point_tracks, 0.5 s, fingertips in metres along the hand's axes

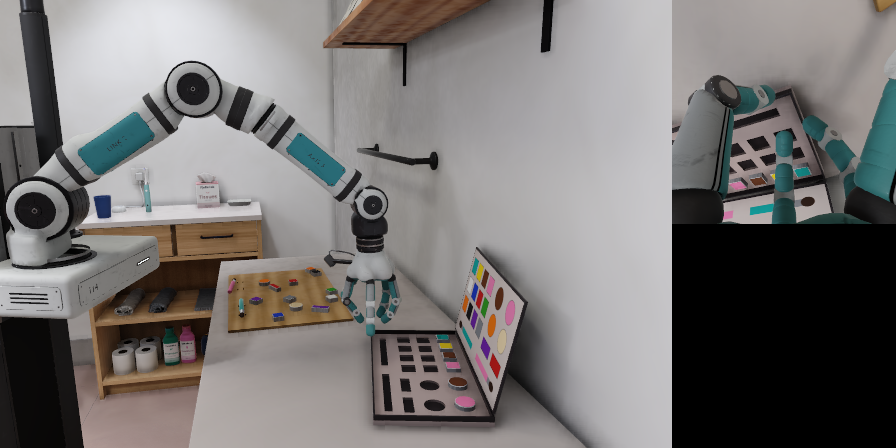R 80 201 1084, 5 98 20, 98 -9 20, 38, tips 0 -27 147, 113 -36 129, 16 22 147, -16 22 147, -113 -36 129. Base. Camera 474, -2 -98 -20
0: (369.7, 261.6, 1.060)
1: (358.6, 315.7, 1.078)
2: (384.0, 312.5, 1.090)
3 thumb: (0.000, -0.027, 0.147)
4 index: (0.113, -0.036, 0.129)
5 middle: (0.016, 0.022, 0.147)
6 ring: (-0.016, 0.022, 0.147)
7 little: (-0.113, -0.036, 0.129)
base: (0.000, 0.000, 0.000)

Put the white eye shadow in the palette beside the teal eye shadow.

0: (347.7, 249.0, 1.170)
1: (337.8, 298.6, 1.186)
2: (360.3, 295.3, 1.203)
3 thumb: (0.000, -0.026, 0.147)
6 ring: (-0.016, 0.023, 0.147)
7 little: (-0.113, -0.037, 0.129)
